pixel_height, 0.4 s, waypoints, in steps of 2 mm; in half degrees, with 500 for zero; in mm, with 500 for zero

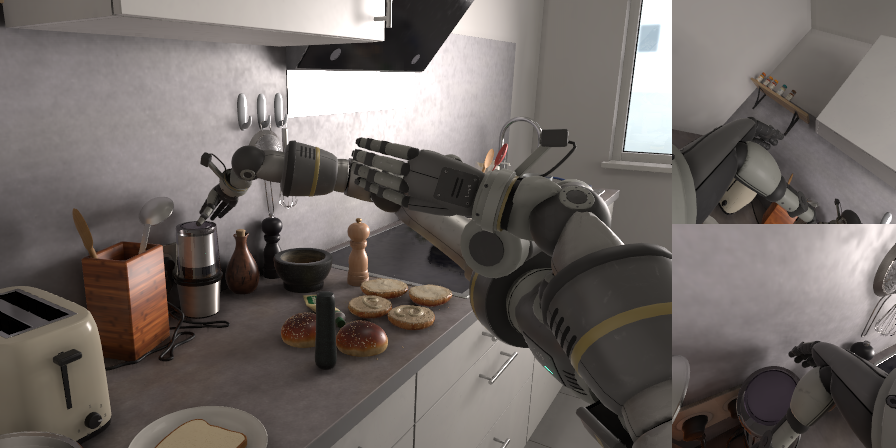R -309 307 1244, -58 80 -13, -14 5 99, 81, tips 12 -21 97, 18 100 98, 3 101 99, -11 101 96, -23 95 80. L 72 87 649, -42 -4 91, 87 28 41, 81, tips 13 10 103, 18 -89 104, 3 -90 105, -11 -90 102, -24 -88 86. Camera 1443, 0 25 97, 100 0 0

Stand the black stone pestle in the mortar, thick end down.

R225206585502478500500t500500500i500499500m500500500r500500500l499503497 L397157678
